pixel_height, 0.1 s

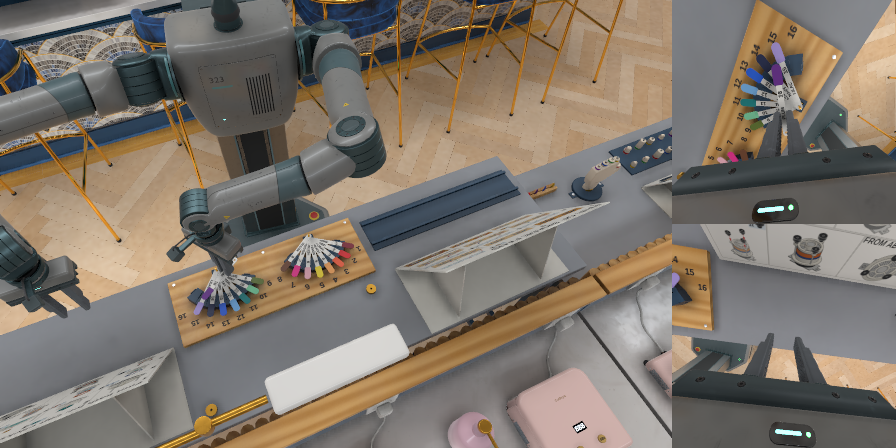R -583 955 379, 0 100 0, -92 0 -40, 38. L -266 995 500, 1 100 1, -86 0 52, 10. Base. Camera 1067, 1 85 53, 100 -1 0

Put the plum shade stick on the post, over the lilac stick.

R073306113500500500500 L206275067499502500490 B500500500
